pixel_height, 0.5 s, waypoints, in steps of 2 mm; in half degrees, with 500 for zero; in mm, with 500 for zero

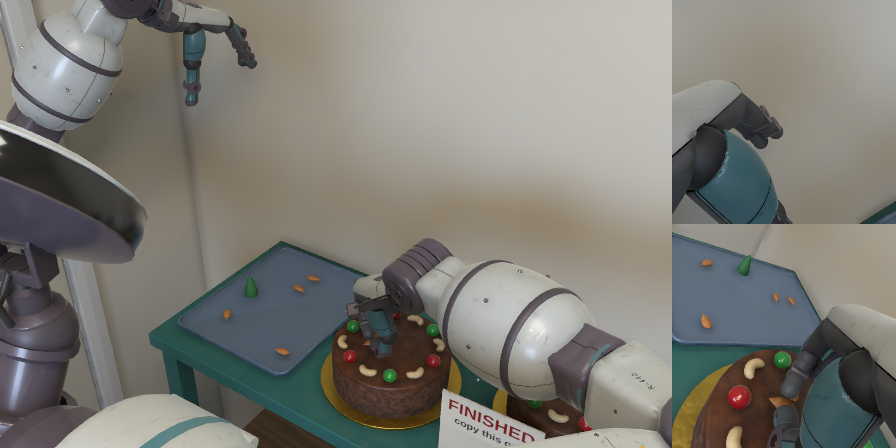R 50 785 919, -2 100 5, -29 -5 96, 1, tips 24 42 134, 27 72 136, 9 55 84. L -217 437 1245, 13 98 18, -63 22 -74, 119, tips 22 14 152, 30 -130 154, 6 -130 154. Camera 1726, -1 52 86, 100 2 0

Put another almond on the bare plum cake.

R373349463499502500499t501500500i500499500m500500500 L219076645500500500500
